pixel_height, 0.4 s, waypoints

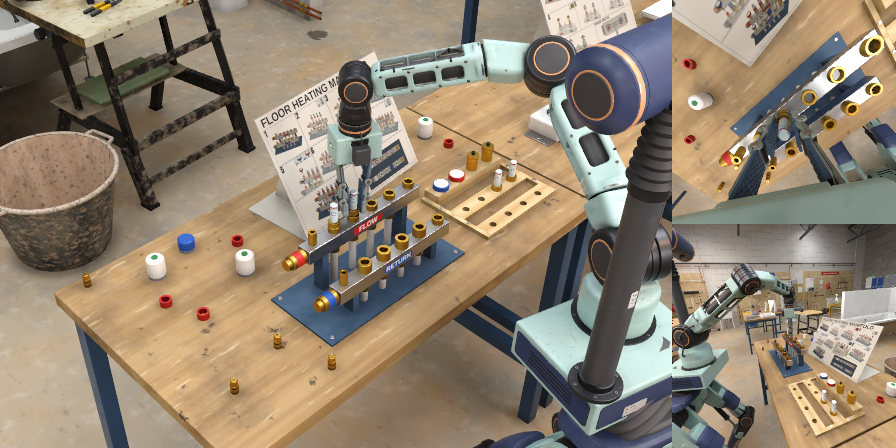R 36 1075 1428, 0 100 0, 95 0 31, 25. Base. Camera 1253, 0 62 78, 100 0 0

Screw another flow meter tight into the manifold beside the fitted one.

R352203176499608500476
